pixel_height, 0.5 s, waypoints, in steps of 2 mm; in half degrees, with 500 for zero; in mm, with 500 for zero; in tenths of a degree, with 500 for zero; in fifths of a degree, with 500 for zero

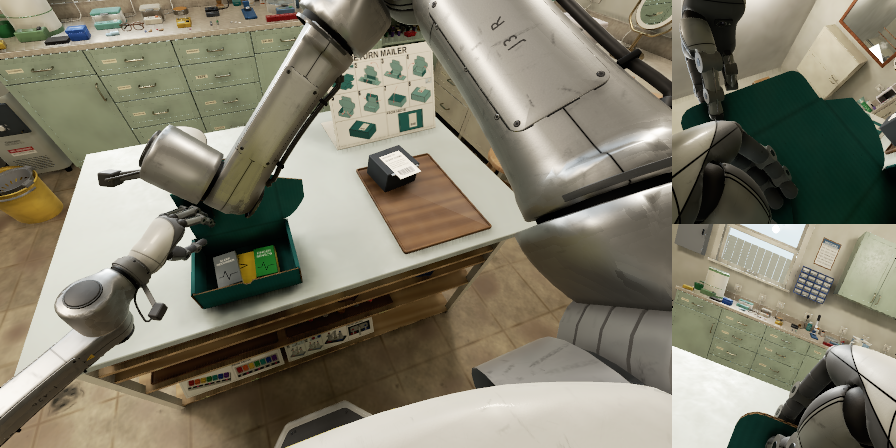R -298 377 434, -34 90 26, -19 -34 92, 0, tips 18 44 133, 22 57 135, 7 57 135, -12 47 60. L -296 514 391, 26 70 66, -27 71 -65, 30, tips 15 -27 135, 25 -74 136, 7 -74 135, -11 -72 131. Base. Head -19 51. Camera 1451, 0 78 63, 100 0 0

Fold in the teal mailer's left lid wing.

R183172537500500500500t495524489i499484493m498484491r500500500 L203231468500501500499t500500500i500500500m500500500r500493501 B500500500
